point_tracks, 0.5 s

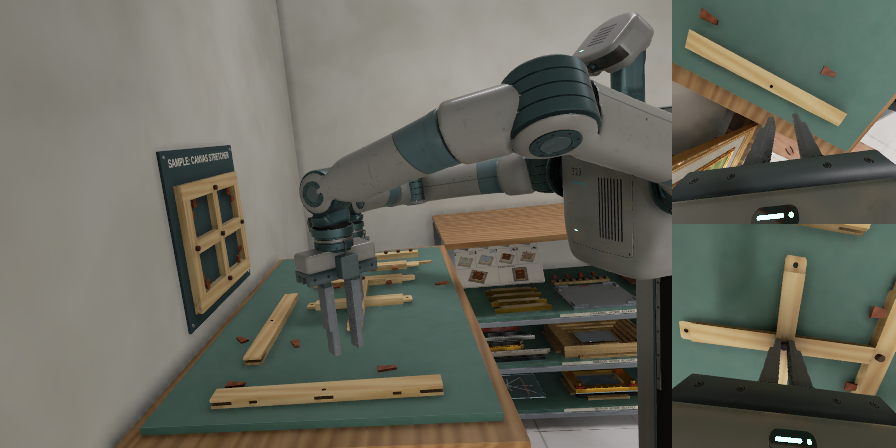R 62 194 1340, 11 98 17, 12 -19 98, 12. L 16 199 823, 12 98 17, 86 -19 48, 33. Base. Camera 1314, -12 -98 -17
0: (352.9, 251.3, 1.319)
1: (357.2, 295.7, 1.324)
2: (358.1, 291.9, 1.356)
10: (336.6, 273.1, 0.802)
11: (357.9, 337.1, 0.836)
12: (331.3, 346.6, 0.810)
base: (0.000, 0.000, 0.000)

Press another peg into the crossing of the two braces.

0: (352.9, 250.8, 1.320)
1: (357.1, 295.9, 1.319)
2: (358.3, 290.6, 1.362)
10: (335.6, 273.5, 0.803)
11: (357.0, 337.3, 0.837)
12: (330.3, 346.9, 0.811)
